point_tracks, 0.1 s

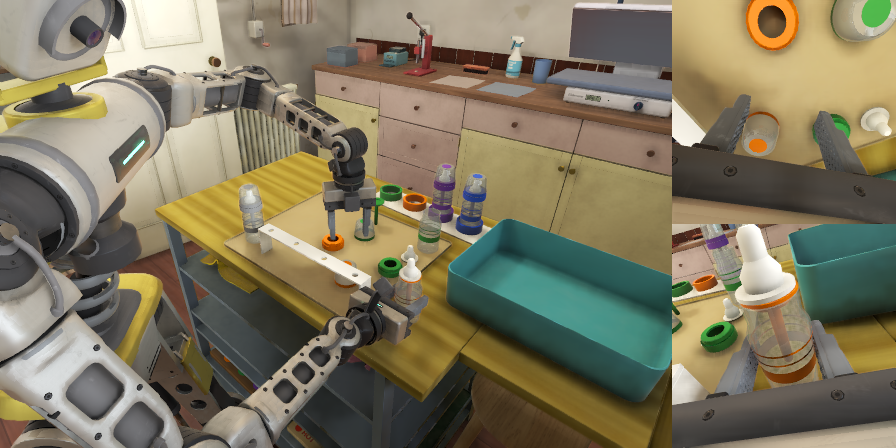R 143 140 810, 67 -23 70, 73 34 -59, 50. L 30 18 951, 2 85 52, 99 -9 11, 65. Base. Camera 603, -2 -85 -53
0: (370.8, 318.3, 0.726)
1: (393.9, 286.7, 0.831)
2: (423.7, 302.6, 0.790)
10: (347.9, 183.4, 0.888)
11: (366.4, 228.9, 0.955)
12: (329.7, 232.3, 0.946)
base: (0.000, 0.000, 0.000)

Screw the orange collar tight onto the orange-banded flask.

0: (370.8, 318.5, 0.726)
1: (395.9, 288.1, 0.829)
2: (421.6, 301.9, 0.793)
10: (337.3, 182.9, 0.932)
11: (356.3, 226.4, 0.999)
12: (319.6, 229.8, 0.990)
